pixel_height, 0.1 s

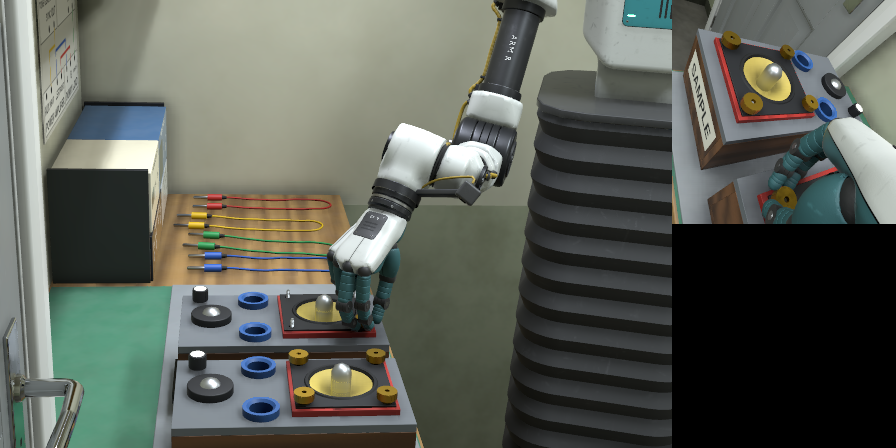R 65 567 1232, 1 100 -1, -62 0 -78, 12, tips 18 35 123, 23 57 124, 7 66 126, -10 40 59, -21 40 54. Base. Camera 697, 1 34 94, 100 -4 0

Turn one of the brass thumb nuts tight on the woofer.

R365317129501556502488t499512496i500499500m499490496r500501498l500501499
